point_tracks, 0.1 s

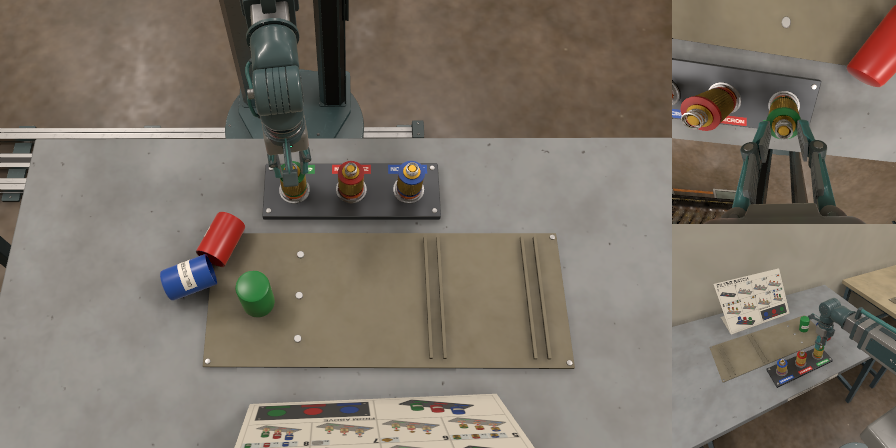R -82 -104 1224, 2 42 91, -99 16 -5, 35. Base. Camera 1167, -2 -42 -91
0: (283.8, 129.1, 1.116)
1: (304.7, 163.0, 1.226)
2: (274.8, 167.8, 1.223)
base: (0.000, 0.000, 0.000)

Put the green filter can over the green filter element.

0: (283.4, 126.4, 1.108)
1: (315.4, 159.1, 1.219)
2: (263.3, 167.4, 1.214)
